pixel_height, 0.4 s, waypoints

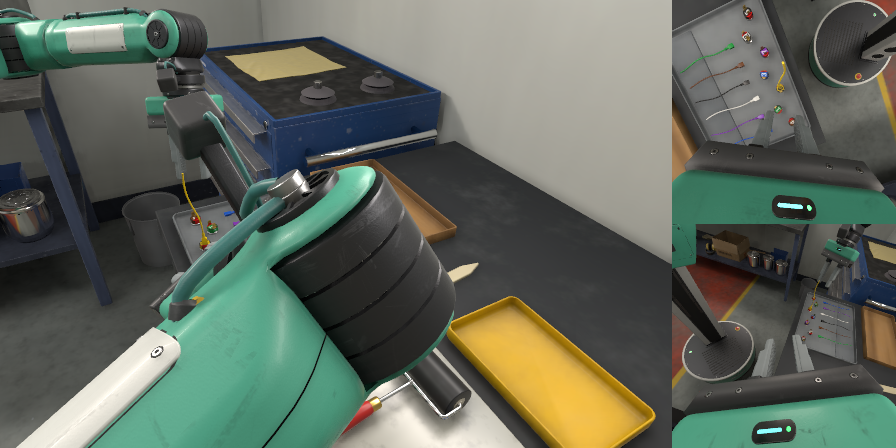R -104 242 281, -54 55 64, 60 -28 75, 26. L -232 359 664, 5 95 -31, -99 7 8, 31. Camera 483, 1 57 82, 100 -2 0

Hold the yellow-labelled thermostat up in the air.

R200241246518512525500 L199210063490452507500
